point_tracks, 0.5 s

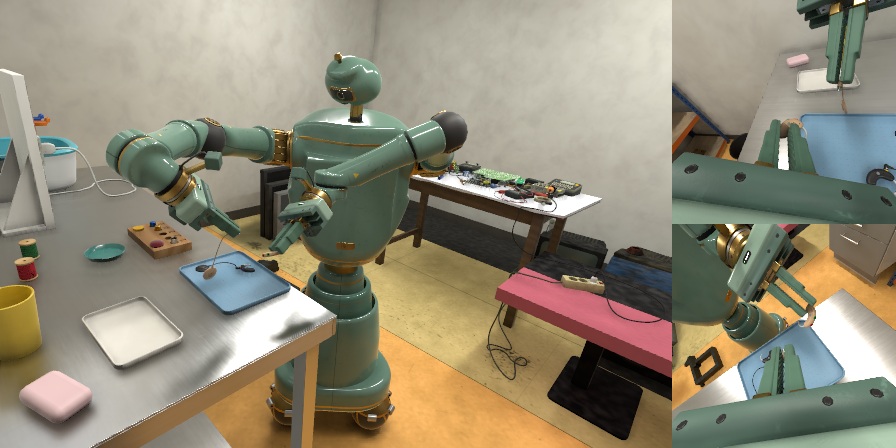R -202 9 745, 53 54 65, 39 53 -76, 4. L -113 46 759, -49 66 -57, -71 9 70, 12. Camera 445, 7 -93 -37
0: (182.2, 190.6, 0.667)
1: (229.9, 224.2, 0.754)
2: (232.1, 230.9, 0.736)
10: (309.7, 207.6, 0.828)
11: (273.1, 246.4, 0.770)
12: (282.7, 245.7, 0.748)

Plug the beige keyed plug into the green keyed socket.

0: (184.4, 157.6, 0.675)
1: (224.6, 198.0, 0.766)
2: (225.6, 204.1, 0.752)
10: (311.6, 193.6, 0.841)
11: (272.0, 228.5, 0.790)
12: (275.1, 226.3, 0.773)
